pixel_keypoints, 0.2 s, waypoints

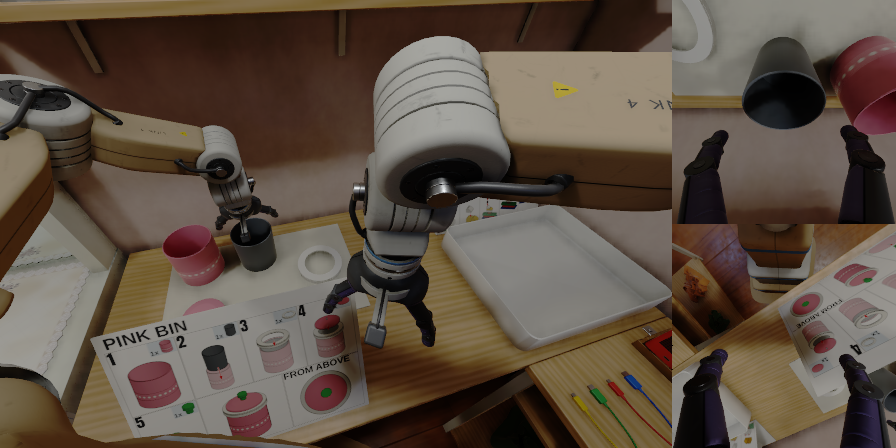R 58 141 390, 0 71 70, -95 -23 23, 126, tips 0 -74 146, 0 74 147. L -238 -10 726, -17 26 95, -95 23 -23, 126, tips 0 75 146, 0 -74 147. Base. Camera 678, 0 -71 -70

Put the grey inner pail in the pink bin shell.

R550572498590668499492621499 L406485533386512529439494527 B500500500
